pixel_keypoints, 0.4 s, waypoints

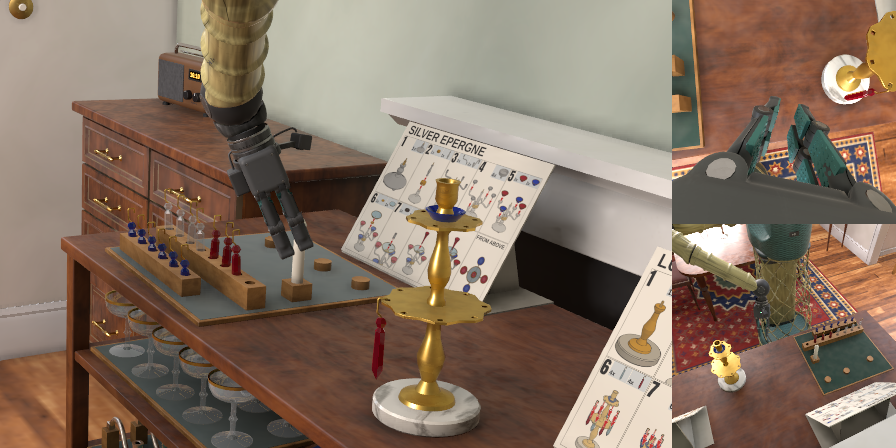R -65 21 1644, 35 88 31, 18 26 -95, 22. Base. Camera 657, 7 -96 -26

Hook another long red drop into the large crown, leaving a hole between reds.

R390378580413472582421482585 B500500500
